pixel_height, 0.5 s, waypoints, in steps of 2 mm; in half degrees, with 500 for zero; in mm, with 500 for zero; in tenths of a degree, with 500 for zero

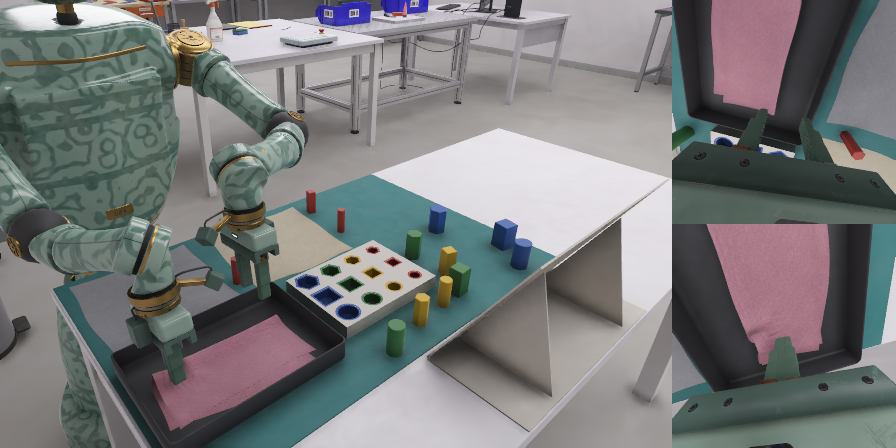R -234 572 552, 11 99 -11, 65 -16 -74, 0. L -136 530 719, 7 99 -8, -66 10 75, 46. Base. Camera 1367, 1 49 87, 100 -1 0

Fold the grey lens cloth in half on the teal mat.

R170372387504500504501 L254284418 B500500500
